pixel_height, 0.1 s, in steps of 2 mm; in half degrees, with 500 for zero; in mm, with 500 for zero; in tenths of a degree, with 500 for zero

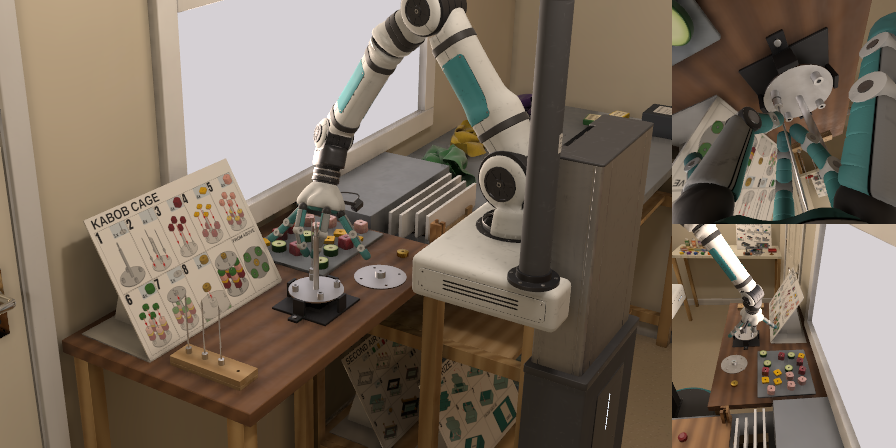R -50 952 2001, -18 89 -41, -29 -45 -84, 13, tips 0 -14 147, 111 -36 131, 9 12 147, -8 12 147, -111 -36 131. Base. Camera 1918, 0 41 91, 100 0 0

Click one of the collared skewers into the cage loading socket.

R312254479490512503501t500501500i502499498m500500500r500500500l498499498 B500500500
